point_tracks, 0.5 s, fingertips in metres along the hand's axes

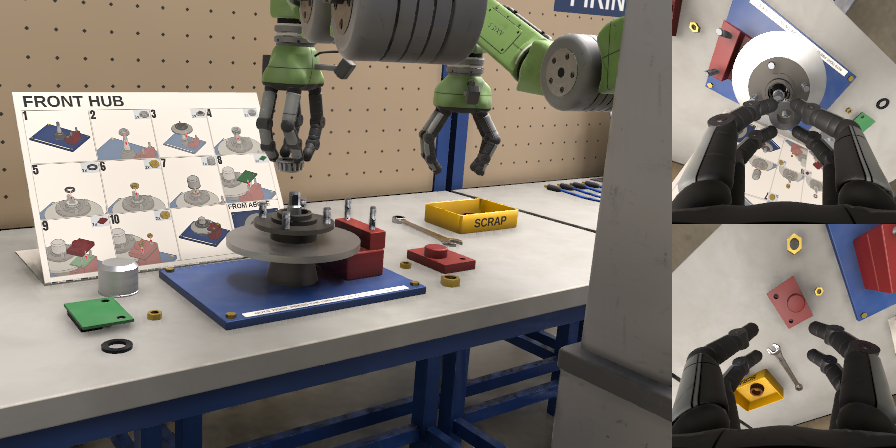R 203 -100 1259, -5 97 25, -100 -3 -7, 55, tips 19 -36 147, 18 36 147, -18 36 147, -18 -36 147. L -65 -105 1079, -5 97 23, -43 18 -88, 13, tips 20 14 145, 18 -15 146, -18 -15 146, -18 18 146. Base. Camera 364, 5 -97 -24
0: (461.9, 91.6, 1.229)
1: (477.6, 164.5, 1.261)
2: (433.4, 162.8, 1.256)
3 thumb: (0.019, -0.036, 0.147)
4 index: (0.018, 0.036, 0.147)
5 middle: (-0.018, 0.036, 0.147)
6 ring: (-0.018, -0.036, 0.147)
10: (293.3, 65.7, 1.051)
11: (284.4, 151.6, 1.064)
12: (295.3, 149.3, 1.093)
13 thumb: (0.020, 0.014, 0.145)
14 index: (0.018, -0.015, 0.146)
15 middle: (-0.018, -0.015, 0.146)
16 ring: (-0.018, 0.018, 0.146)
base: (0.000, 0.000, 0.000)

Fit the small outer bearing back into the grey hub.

0: (461.9, 91.6, 1.229)
1: (477.5, 164.5, 1.261)
2: (433.5, 162.8, 1.256)
3 thumb: (0.019, -0.035, 0.146)
5 middle: (-0.018, 0.037, 0.147)
10: (297.5, 80.5, 1.063)
11: (291.4, 164.8, 1.082)
12: (298.2, 163.1, 1.100)
13 thumb: (0.019, 0.005, 0.141)
14 index: (0.018, 0.001, 0.139)
15 middle: (-0.018, 0.002, 0.138)
16 ring: (-0.018, -0.001, 0.138)
